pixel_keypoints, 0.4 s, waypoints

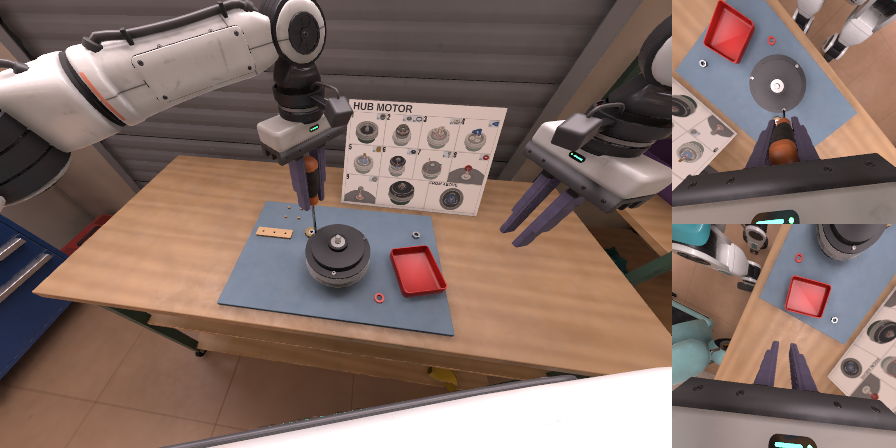R 311 15 385, -1 66 75, -22 -74 64, 20. L -49 -52 448, 0 65 76, -68 55 -48, 29. Base. Head -8 49. Camera 511, 0 -66 -75

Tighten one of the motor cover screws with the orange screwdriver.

R734427500 L470378502471460530480461475 B500500500
